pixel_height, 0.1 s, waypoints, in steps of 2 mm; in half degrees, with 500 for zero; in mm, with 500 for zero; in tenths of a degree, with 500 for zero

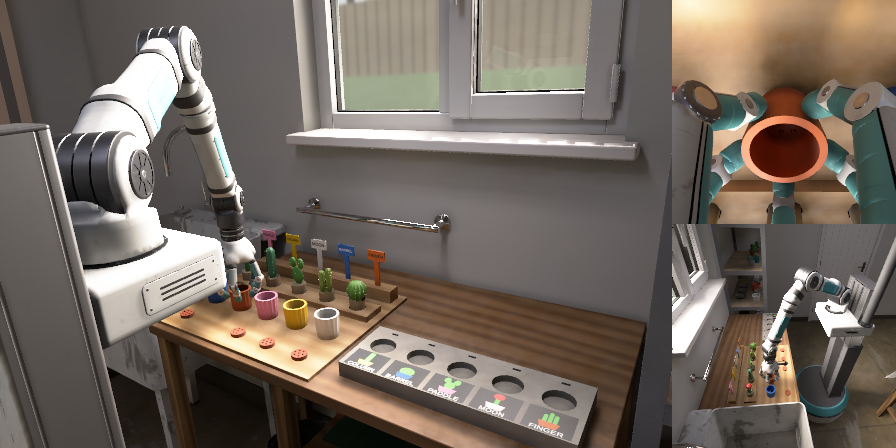R -291 556 1208, 0 100 0, 0 0 100, 52, tips 0 -34 147, 33 -11 147, 20 27 147, -20 28 147, -32 -10 147. Base. Camera 1383, -2 31 95, 100 7 0

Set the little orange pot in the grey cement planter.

R239290414499499500484t500513495i482506493m489485493r511485493l514505494 B499500500
